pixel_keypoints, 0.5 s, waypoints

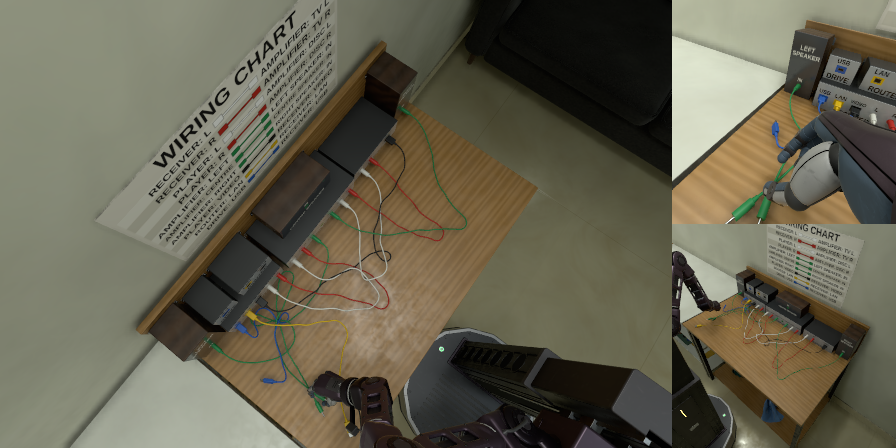R -45 447 1067, -27 62 74, -85 -52 13, 13, tips 12 21 104, 13 57 105, 6 36 62, -8 34 55, -18 33 50. Base. Camera 1240, 0 -24 -97

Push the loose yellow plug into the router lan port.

R498746507503774506493774502t499501500i500500500m500500499r500500500l500500500 B500500500
